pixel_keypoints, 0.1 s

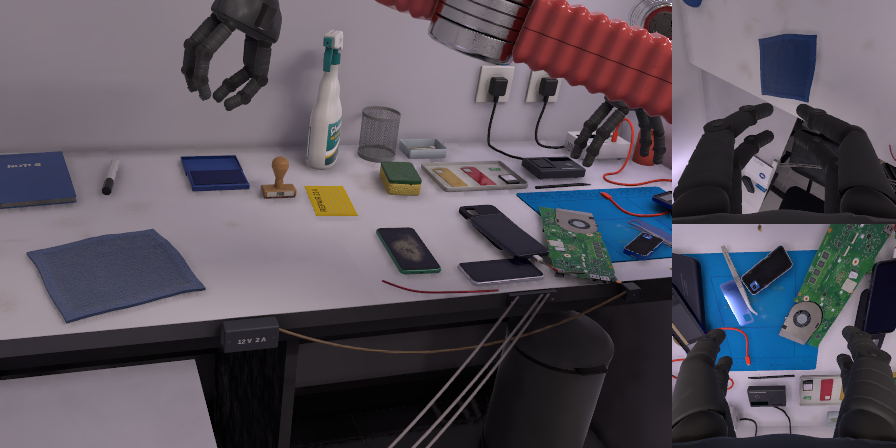R 501 -123 1370, -10 89 44, -95 5 -32, 126, tips 18 -74 147, 18 74 147, -18 74 147, -18 -74 147. L -167 -181 1048, -45 88 17, 70 23 67, 25, tips 18 21 146, 18 -20 147, -18 -20 147, -18 20 147. Camera 1358, 10 -89 -45

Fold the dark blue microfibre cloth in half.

R797297499 L415192505392322506363304503t500500500i500499500m500499500r500501500
